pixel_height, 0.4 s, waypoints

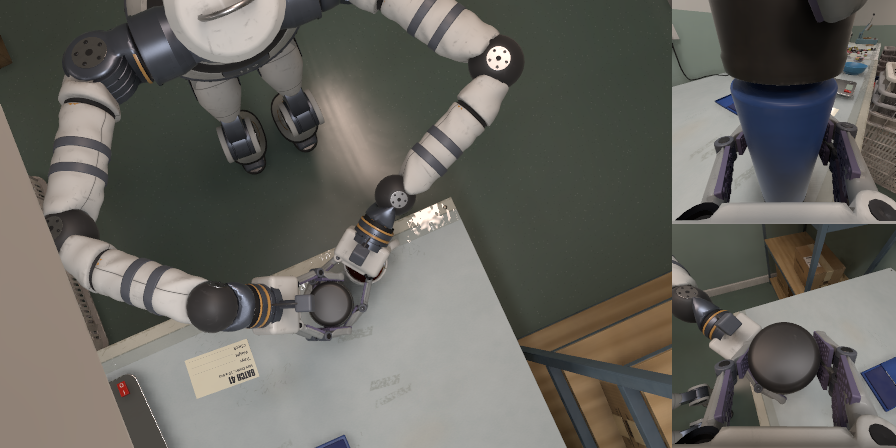R -15 1137 11, 71 71 2, 4 -1 -100, 70. L -26 1248 1, -49 27 -83, -86 0 51, 71. Camera 1378, -1 99 12, 100 1 0

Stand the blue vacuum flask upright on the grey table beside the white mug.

R333305239500561501490 L328309130500500500490
